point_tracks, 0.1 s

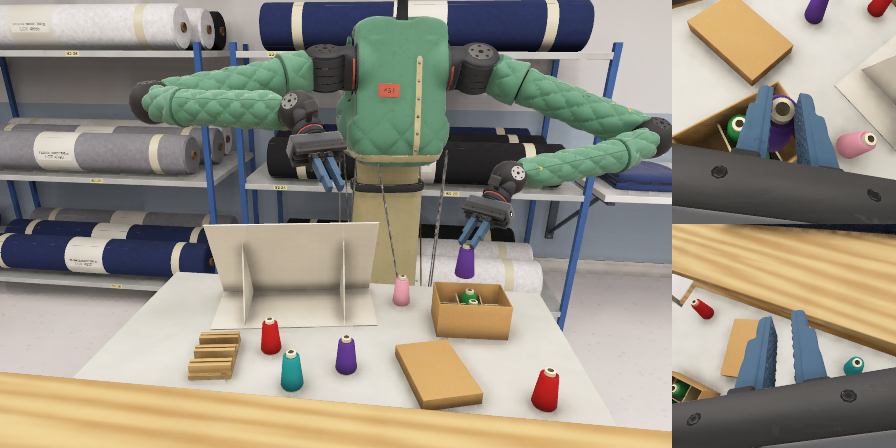R -5 -76 883, 37 80 -48, -89 16 -42, 14. L 318 42 1095, -58 76 -30, -69 -26 68, 19. Base. Camera 653, 0 -93 -36
0: (311.5, 139.6, 0.941)
1: (340.4, 182.6, 0.890)
2: (324.8, 184.8, 0.876)
10: (491.2, 203.1, 1.131)
11: (460.3, 238.2, 1.109)
12: (474.6, 242.8, 1.082)
base: (0.000, 0.000, 0.000)

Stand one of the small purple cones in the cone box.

0: (311.3, 139.9, 0.940)
1: (340.2, 183.0, 0.890)
2: (324.5, 185.2, 0.876)
10: (485.6, 208.8, 1.118)
11: (457.6, 245.6, 1.090)
12: (465.0, 248.1, 1.076)
